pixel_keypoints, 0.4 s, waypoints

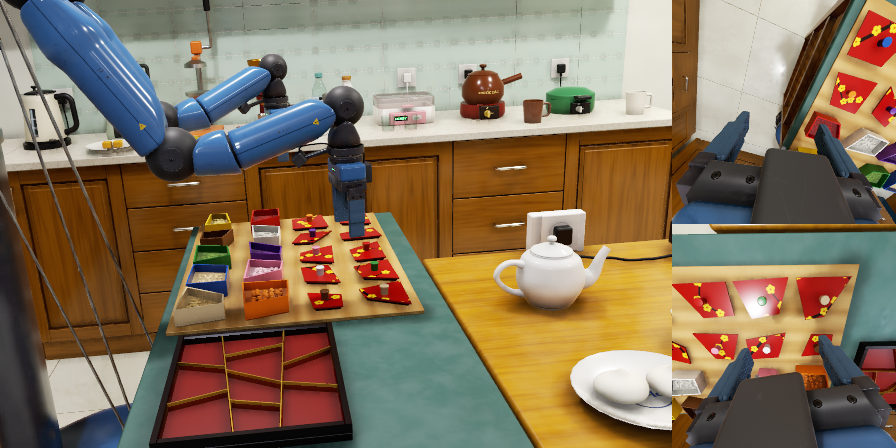R 25 -3 1298, 5 95 31, 26 28 -92, 94. L -152 -189 1805, 5 95 31, 26 28 -92, 94. Base. Camera 531, -5 -95 -31

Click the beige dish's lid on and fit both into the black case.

R525431481529514467524531497 L439327500 B500500500
